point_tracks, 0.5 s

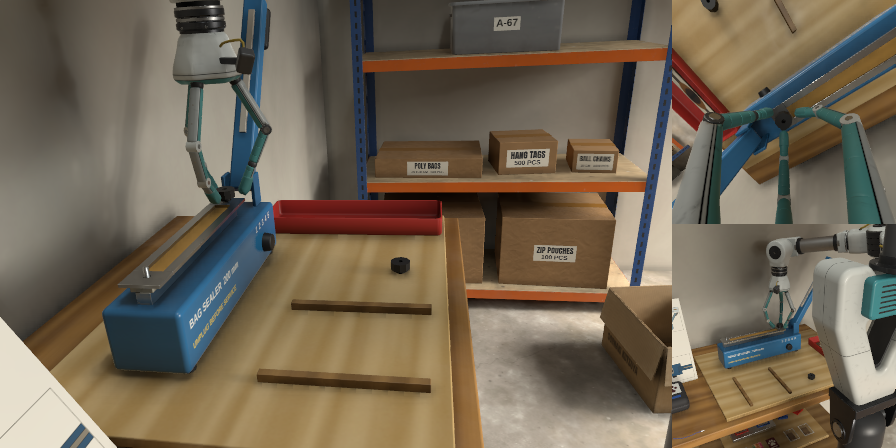R -153 -47 737, 6 93 36, -96 15 -24, 38, tips 0 -25 199, 22 13 199, -22 13 200. Base. Camera 349, -6 -93 -36
0: (210.6, 99.4, 0.694)
1: (243.9, 185.6, 0.744)
2: (201.5, 191.3, 0.730)
3: (0.000, -0.025, 0.199)
4: (0.022, 0.013, 0.199)
5: (-0.022, 0.013, 0.200)
base: (0.000, 0.000, 0.000)

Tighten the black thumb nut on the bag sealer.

0: (210.6, 99.4, 0.693)
1: (240.3, 186.1, 0.743)
2: (205.4, 190.9, 0.731)
3: (0.000, -0.020, 0.199)
4: (0.018, 0.010, 0.199)
5: (-0.017, 0.010, 0.200)
